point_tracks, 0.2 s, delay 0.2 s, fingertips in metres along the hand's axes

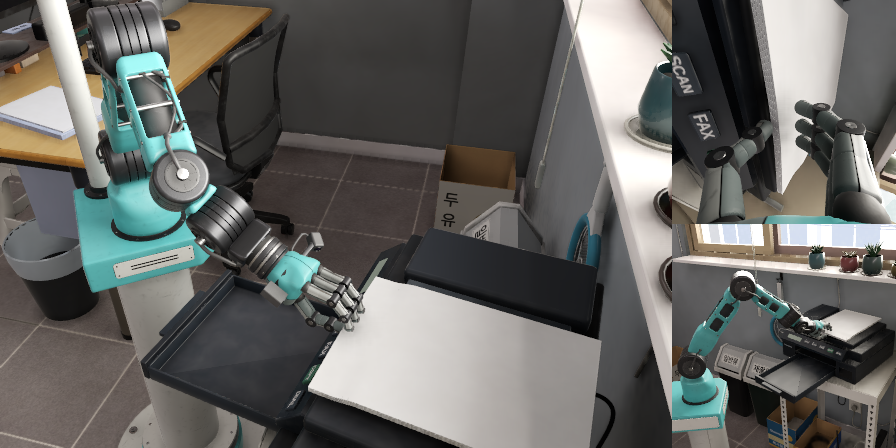R 12 136 814, 78 63 0, 47 -58 -67, 20, tips 0 -18 122, 19 17 123, 0 17 123, -19 17 123. Camera 795, 0 -81 -59
0: (277.7, 265.6, 0.814)
1: (336.9, 325.7, 0.828)
2: (350.4, 312.5, 0.801)
3 thumb: (0.000, -0.018, 0.122)
4 index: (0.019, 0.017, 0.123)
5 middle: (0.000, 0.017, 0.123)
6 ring: (-0.019, 0.017, 0.123)

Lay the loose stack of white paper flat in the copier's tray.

0: (284.4, 266.2, 0.810)
1: (343.7, 326.7, 0.823)
2: (357.8, 313.2, 0.795)
4 index: (0.019, 0.017, 0.124)
5 middle: (0.000, 0.017, 0.124)
6 ring: (-0.019, 0.017, 0.124)
